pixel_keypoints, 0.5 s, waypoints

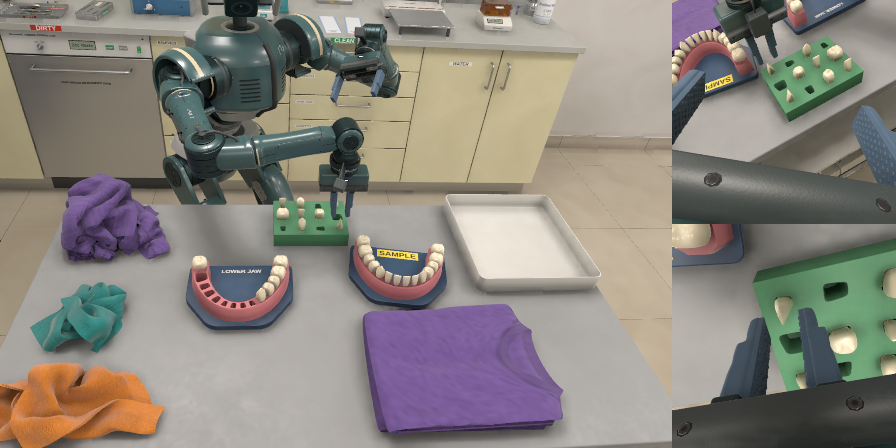R 11 -31 1287, -6 78 63, -99 1 -11, 23. L 46 -337 1381, -27 87 -41, -84 -1 54, 110. Base. Camera 870, 8 -78 -62

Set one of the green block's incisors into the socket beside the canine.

R506439521511499520494499520 L528254500 B500500500
